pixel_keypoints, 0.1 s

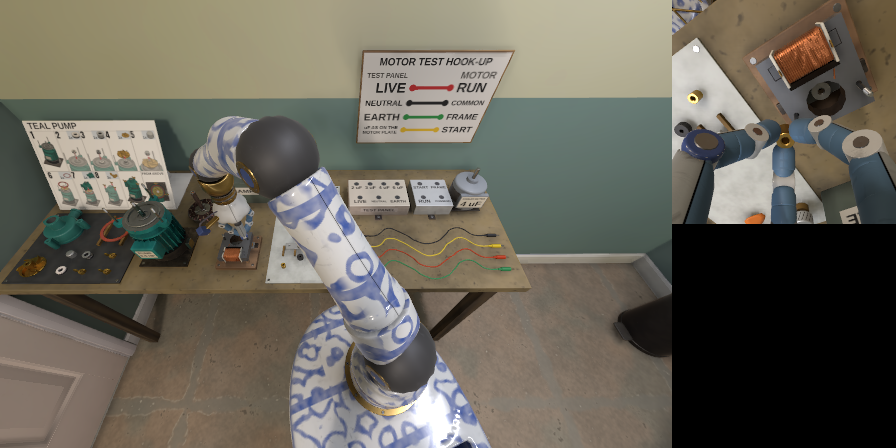R -268 23 769, 1 60 80, -50 -69 52, 9, tips 0 -11 146, 11 7 146, -11 6 145. Camera 1549, 0 -60 -80

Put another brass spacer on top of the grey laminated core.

R375461496392507500390499494t500506497i492495495m507496496
